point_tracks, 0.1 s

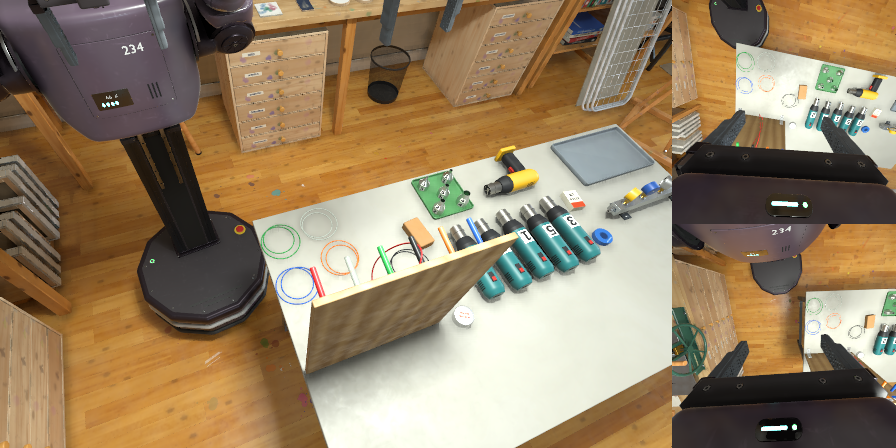R -296 -241 521, -9 50 86, 90 -32 28, 104. L 132 -315 624, -9 55 83, 88 -34 32, 110. Camera 931, 9 -54 -83
0: (71.1, -55.2, 0.417)
1: (64.7, 53.4, 0.503)
2: (162.9, 35.8, 0.538)
10: (440.1, -57.8, 0.524)
11: (448.4, 20.7, 0.644)
12: (382.6, 35.3, 0.603)

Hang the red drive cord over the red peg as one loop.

0: (96.4, -35.0, 0.423)
1: (105.6, 56.9, 0.525)
2: (169.4, 46.0, 0.542)
10: (440.9, -56.9, 0.524)
11: (449.0, 21.4, 0.645)
12: (383.3, 36.1, 0.603)
